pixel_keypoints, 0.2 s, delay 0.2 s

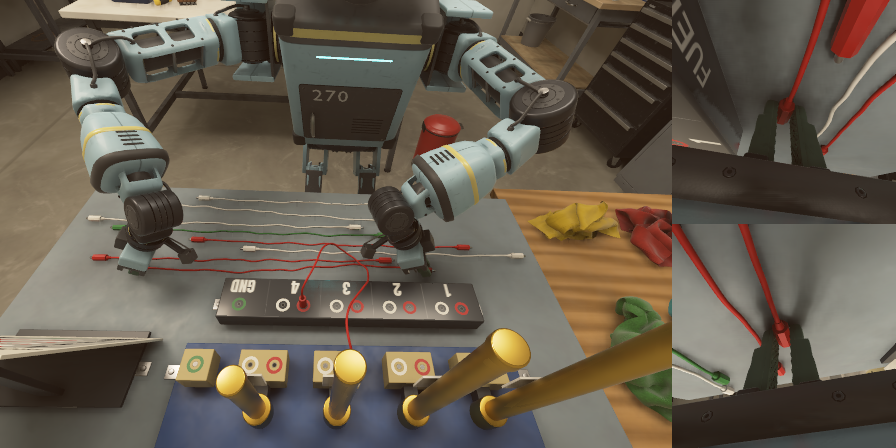R -434 91 652, -56 54 63, 1 76 -65, 13. L 203 100 685, 49 60 63, 10 -76 65, 14. Base. Camera 593, 5 -64 -76

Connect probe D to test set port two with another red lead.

R312515506305551499301563512 L569515504586554498587566511 B500500500
